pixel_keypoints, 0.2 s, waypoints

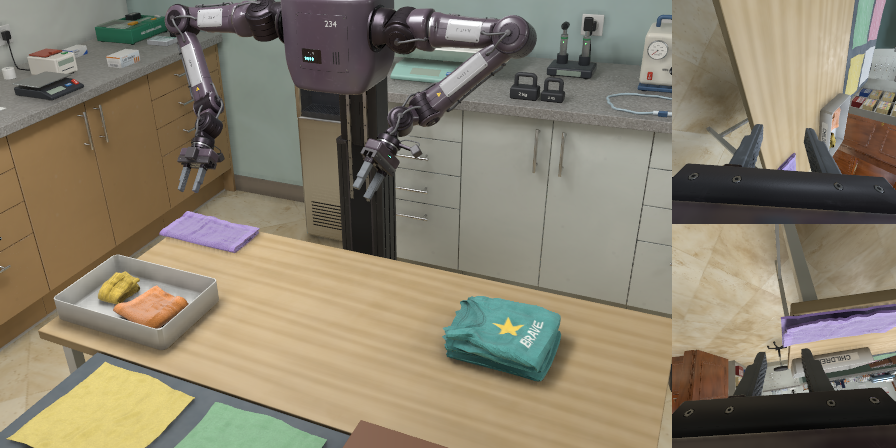R -435 -107 2160, -23 92 -31, 90 8 -43, 42. L 72 -90 1901, -48 87 -15, -50 -40 -77, 50. Base. Camera 985, -5 -88 -47

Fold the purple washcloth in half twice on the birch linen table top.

R369397511349448508362445503 L548389500 B500500500
